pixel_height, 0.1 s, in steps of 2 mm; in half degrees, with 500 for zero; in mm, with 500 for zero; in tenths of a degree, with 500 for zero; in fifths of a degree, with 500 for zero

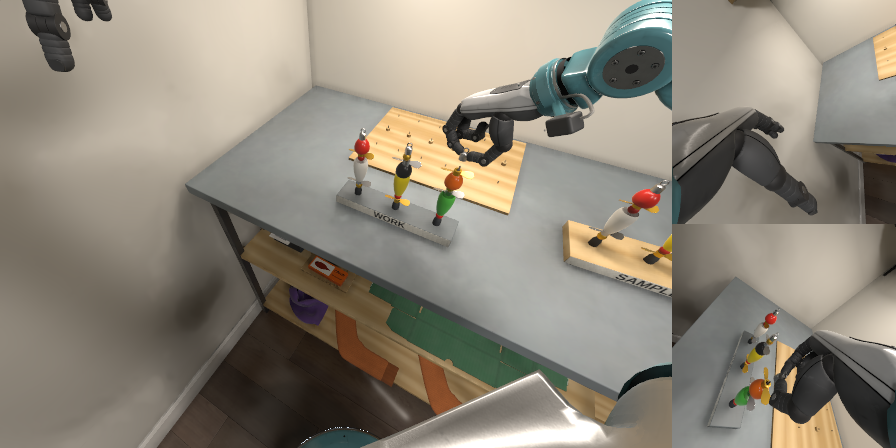R 210 294 386, -4 100 4, -61 -5 79, 2, tips 17 34 107, 19 56 108, 6 45 63. L -224 82 291, -14 99 -1, 27 2 -96, 96, tips 15 12 123, 21 -106 124, 4 -106 125. Base. Head -19 50. Camera 1328, 0 77 64, 100 0 0

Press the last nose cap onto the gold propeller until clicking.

R462156516500500500499t501504497i501495497m500500500 L077026623 B500500500 E501500
